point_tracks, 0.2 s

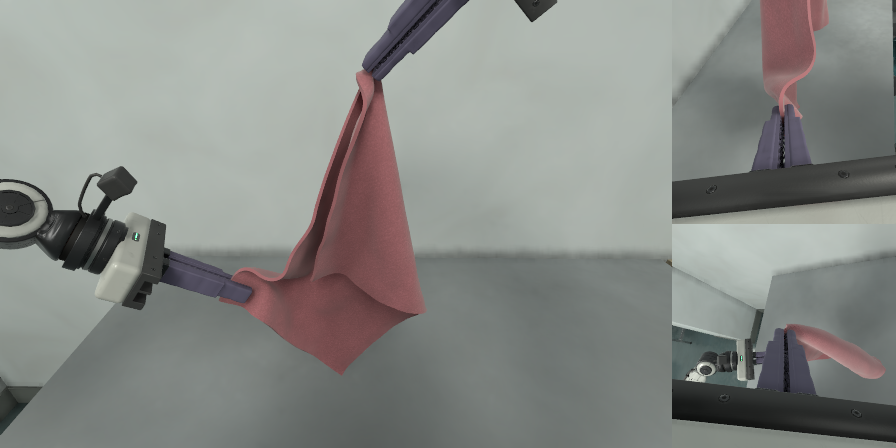R 45 -169 342, -58 36 73, 78 51 36, 3. L -138 95 474, 73 40 56, 37 45 -81, 3. Base. Head -3 29. Camera 755, 0 -88 -48
0: (482.9, -53.1, 0.254)
1: (370.4, 52.4, 0.338)
2: (386.3, 67.4, 0.346)
10: (152.9, 261.0, 0.408)
11: (240.2, 294.2, 0.465)
12: (238.0, 284.4, 0.484)
base: (0.000, 0.000, 0.000)
head: (-0.049, 0.498)

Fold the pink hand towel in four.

0: (496.0, -30.5, 0.260)
1: (381.6, 70.3, 0.341)
2: (395.8, 82.0, 0.350)
10: (144.6, 250.0, 0.402)
11: (230.7, 290.2, 0.459)
12: (229.7, 281.5, 0.475)
